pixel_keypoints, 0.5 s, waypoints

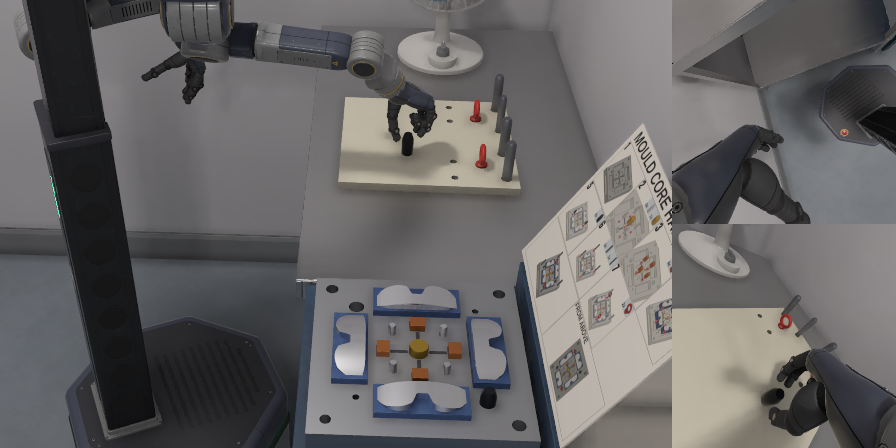R 146 -187 1886, -1 79 61, 89 -28 37, 36, tips 15 21 125, 24 73 126, 7 72 126, -10 40 66, -21 39 60. L -367 -299 2033, -68 65 34, -64 -30 -70, 96, tips 15 12 123, 21 -106 124, 4 -106 125, -13 -107 122, -28 -104 102. Base. Camera 1087, 1 -79 -62

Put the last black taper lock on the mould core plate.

R573294505557376505583366506t500500500i500500500m500500500r500500500l500500499 L367237500312279500353311500 B500500500
